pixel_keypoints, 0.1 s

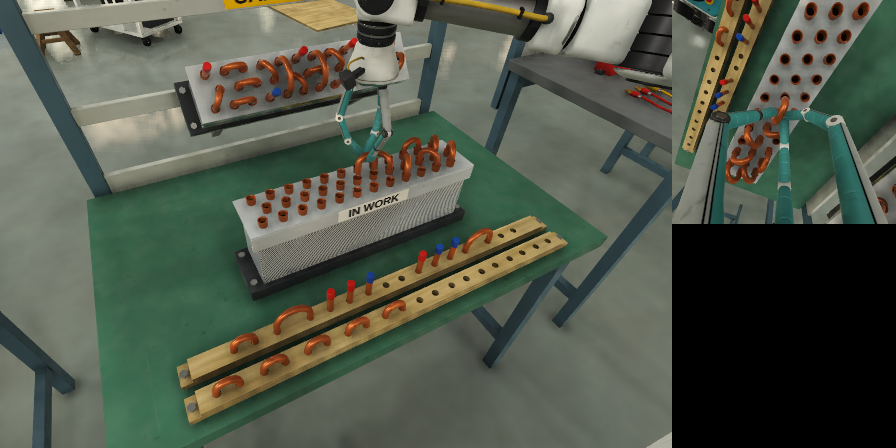R 57 -140 732, -2 71 70, -46 -63 63, 9, tips 0 -18 200, 6 4 199, -6 4 199. Base. Camera 620, 2 -71 -70

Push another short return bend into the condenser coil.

R534305504531397508526389500t500503499i498498500m502498499 B500500500
